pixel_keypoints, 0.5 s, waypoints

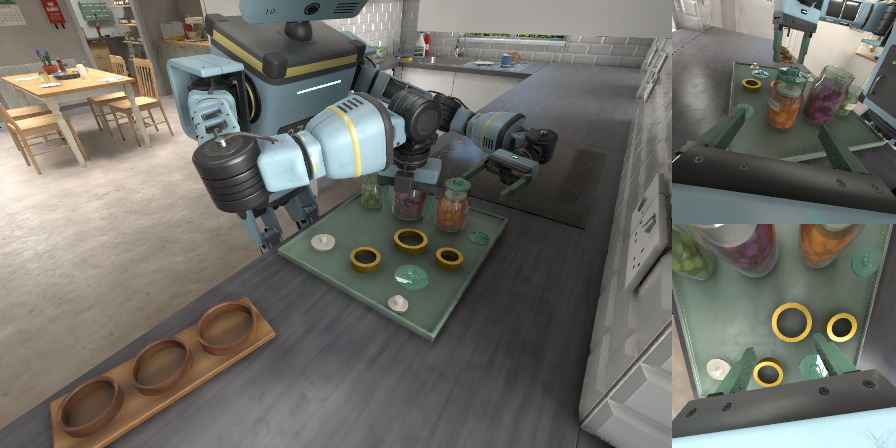R 146 -27 675, 7 75 66, 91 22 -35, 80. L 371 -97 796, -82 52 -24, -51 -49 70, 102. Base. Camera 1381, -2 -82 -57

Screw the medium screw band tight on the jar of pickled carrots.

R533448475506523446555527483 L678407498626427498667456498
